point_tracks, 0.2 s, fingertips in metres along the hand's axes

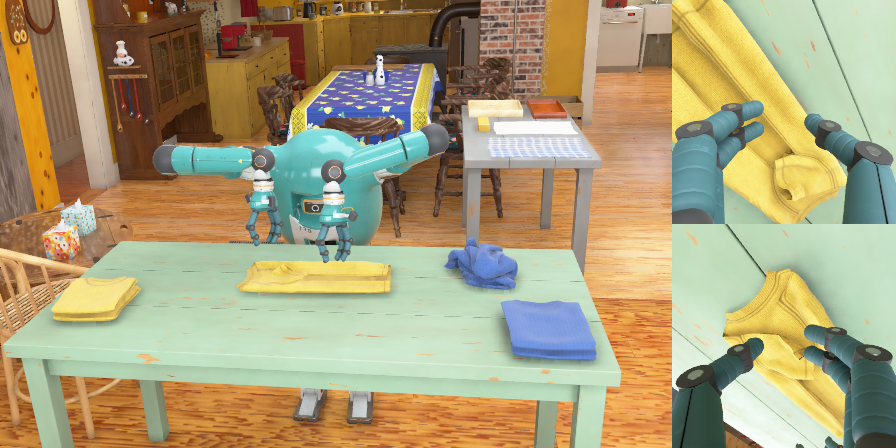R -213 45 2092, 0 99 17, 70 -12 71, 38, tips 0 -28 146, 12 27 147, -12 27 147. L -7 90 1964, -1 100 9, -70 6 -72, 39, tips 0 29 146, 12 -27 147, -12 -27 147. Base. Camera 1661, -4 -93 -35
0: (262.6, 198.2, 2.072)
1: (255.8, 239.5, 2.072)
2: (270.8, 236.8, 2.113)
3 thumb: (0.000, -0.028, 0.146)
4 index: (0.012, 0.027, 0.147)
5 middle: (-0.012, 0.027, 0.147)
10: (332.6, 212.3, 1.954)
11: (325.0, 256.1, 1.943)
12: (339.7, 254.2, 1.985)
13 thumb: (0.000, 0.029, 0.146)
14 index: (0.012, -0.027, 0.147)
15 middle: (-0.012, -0.027, 0.147)
base: (0.000, 0.000, 0.000)

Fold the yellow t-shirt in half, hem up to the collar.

0: (258.9, 197.6, 2.074)
1: (251.9, 238.7, 2.080)
2: (268.8, 235.8, 2.116)
3 thumb: (0.000, -0.029, 0.146)
5 middle: (-0.012, 0.028, 0.147)
10: (318.0, 212.5, 1.948)
11: (310.0, 256.4, 1.946)
12: (327.1, 253.9, 1.982)
13 thumb: (0.000, 0.028, 0.146)
